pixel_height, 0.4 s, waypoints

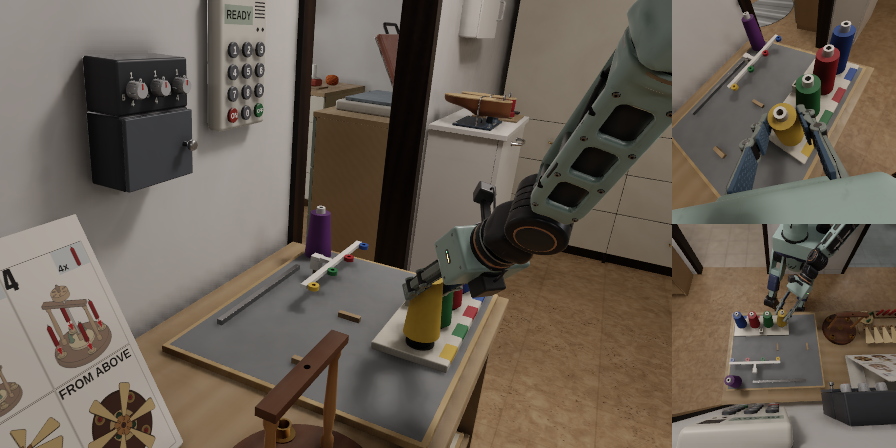R 171 372 749, -23 68 69, 95 -1 32, 45. Base. Camera 499, 3 35 94, 100 -8 0

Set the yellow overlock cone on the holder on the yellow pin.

R427293115500500500490
